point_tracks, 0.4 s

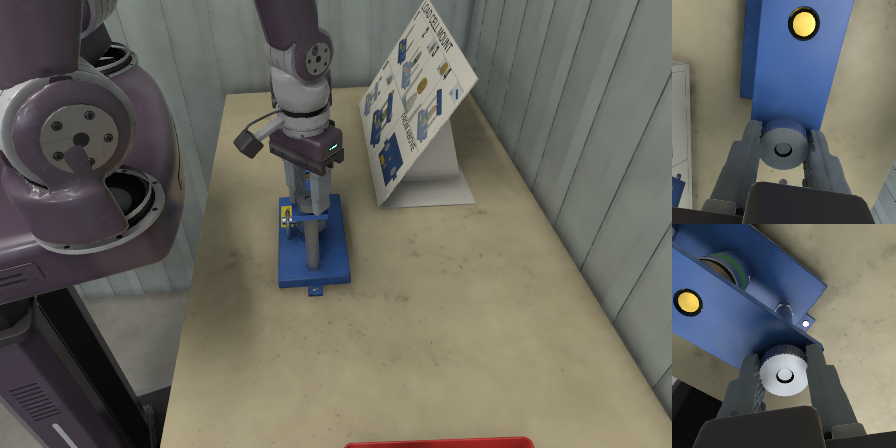R -39 -38 723, 2 75 66, 78 41 -48, 34. L -53 -147 844, 2 74 67, -100 5 -2, 34. Base. Camera 618, -2 -75 -67
0: (303.5, 126.1, 0.643)
1: (294.8, 190.4, 0.736)
2: (322.4, 204.3, 0.710)
10: (299.5, 72.1, 0.763)
11: (288.5, 138.5, 0.843)
12: (320.0, 137.2, 0.844)
base: (0.000, 0.000, 0.000)

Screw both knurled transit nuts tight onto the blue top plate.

0: (302.6, 126.2, 0.642)
1: (290.9, 188.9, 0.738)
2: (324.9, 206.4, 0.706)
10: (299.1, 71.9, 0.763)
11: (284.4, 138.3, 0.843)
12: (323.4, 137.2, 0.843)
